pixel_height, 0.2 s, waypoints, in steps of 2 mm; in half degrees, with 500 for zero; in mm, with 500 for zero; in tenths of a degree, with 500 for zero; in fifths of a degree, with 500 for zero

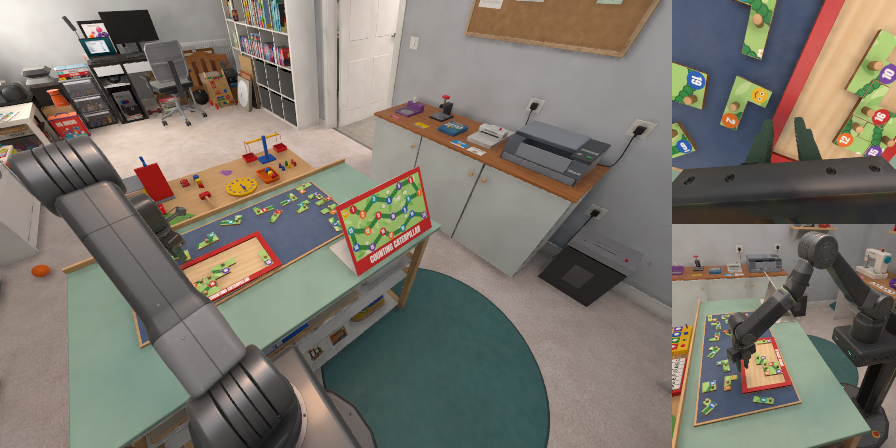R -544 700 574, 3 100 6, 91 -1 -43, 25. Base. Head -38 44. Camera 1538, 0 69 72, 100 0 0

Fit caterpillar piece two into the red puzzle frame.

R173249417496509503500 B500500500 E501500
